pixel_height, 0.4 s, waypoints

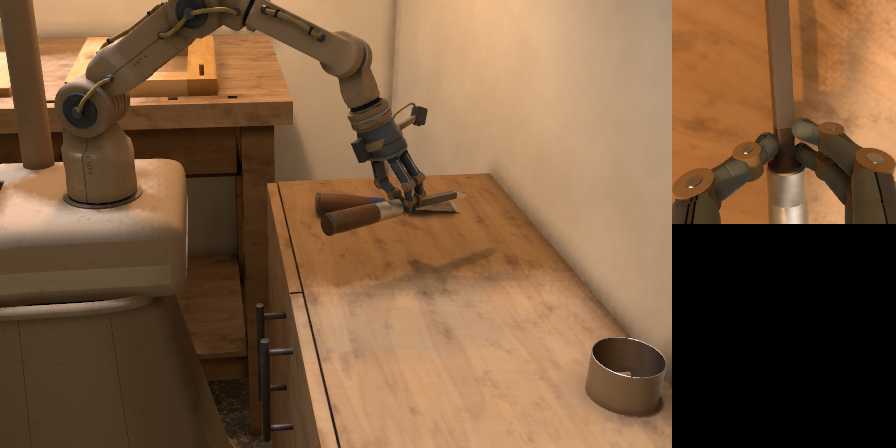R 111 481 1101, 41 91 -10, 54 -33 -78, 7, tips 0 -10 120, 10 12 121, -10 11 122. Camera 570, 1 43 90, 100 -2 0

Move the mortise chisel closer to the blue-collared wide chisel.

R415211067502544498493t500524485i500480490m500479490
